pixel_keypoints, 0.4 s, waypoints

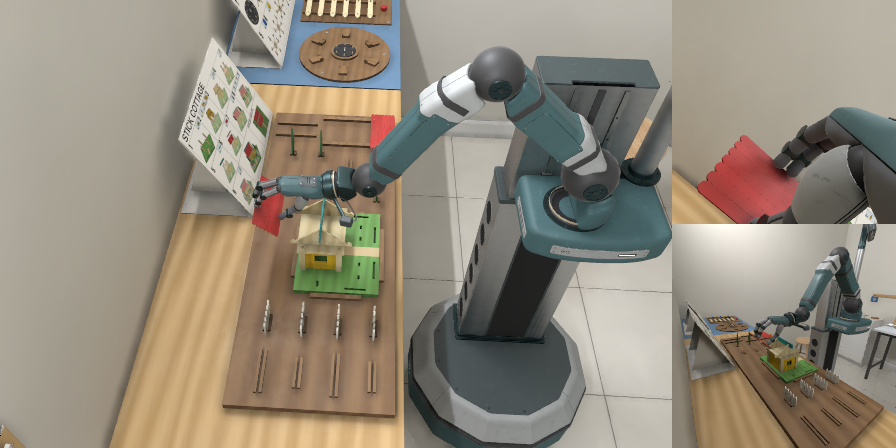R -147 -36 1415, -64 47 61, -77 -44 -47, 52, tips 15 12 125, 21 78 126, 4 80 126. Base. Camera 1258, 1 -65 -76

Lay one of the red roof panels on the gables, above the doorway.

R539425480512477479492458483t501514499i500491499m500495499
